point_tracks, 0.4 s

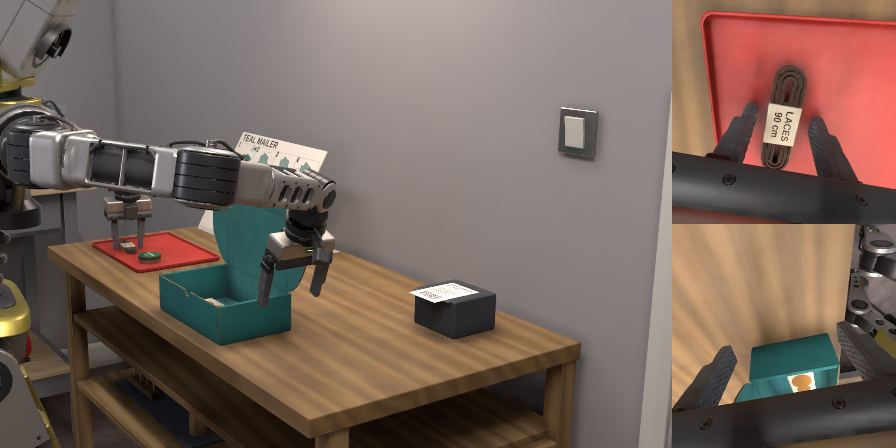R -82 123 1654, -22 85 48, -81 12 -58, 100. L -530 50 2395, -6 95 32, 91 -8 41, 51. Base. Camera 1423, 1 -97 -23
0: (302.2, 235.2, 1.596)
1: (316.6, 287.2, 1.688)
2: (259.5, 298.5, 1.619)
10: (126.7, 197.6, 2.357)
11: (141.2, 241.3, 2.409)
12: (113.2, 243.8, 2.380)
base: (0.000, 0.000, 0.000)

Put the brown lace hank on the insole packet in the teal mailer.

10: (126.7, 197.6, 2.357)
11: (134.6, 241.9, 2.402)
12: (119.9, 243.2, 2.387)
